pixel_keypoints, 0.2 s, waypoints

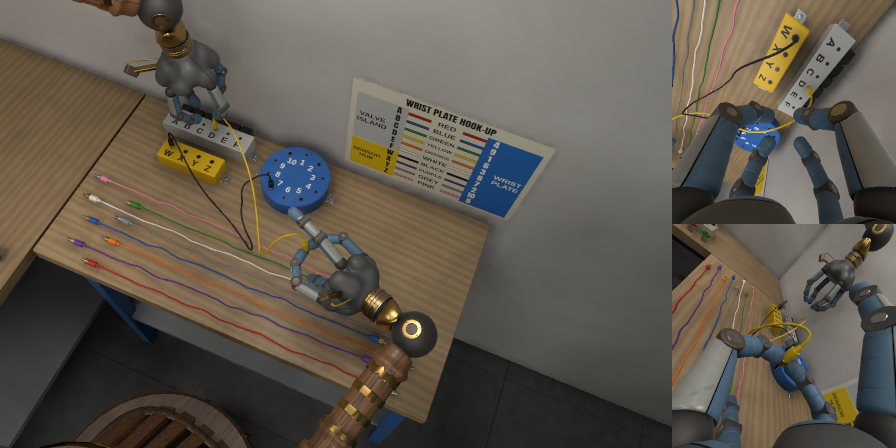R -65 46 1155, -73 -53 43, 68 -64 36, 7, tips 0 -13 162, 115 0 177, 0 14 162, -129 0 171. L -288 -259 1279, 9 45 89, -80 -50 33, 43, tips 0 32 179, 31 0 179, 0 -31 179, -34 0 179. Base. Camera 1243, 5 -45 -89

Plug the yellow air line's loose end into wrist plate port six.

R510585500463537501470528499t500507495m500487490r500500500 L358275467360325469387342468t500500500i500500500m500500500r501500500 B500500500
